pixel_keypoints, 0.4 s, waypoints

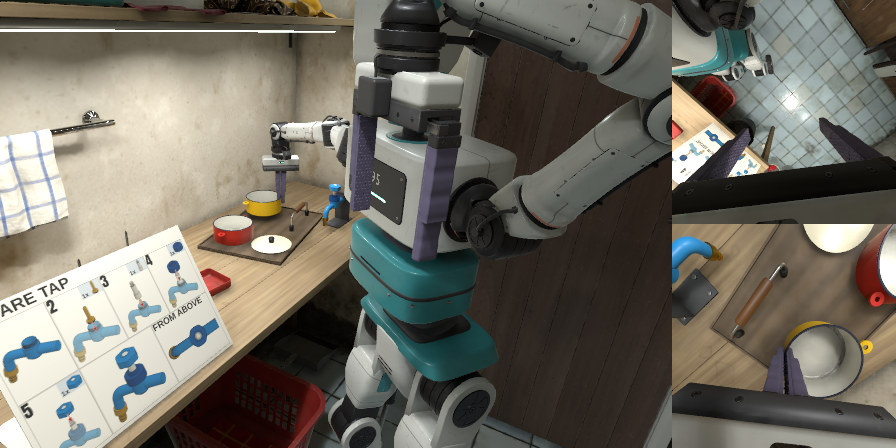R -207 -92 1736, -5 91 41, -97 4 -22, 4. L 61 -2 527, -5 91 41, 43 39 -81, 128. Base. Camera 707, 5 -91 -41

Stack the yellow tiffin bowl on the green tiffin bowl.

R441381465443429465439429466 L564338498591539498522463498 B500500500
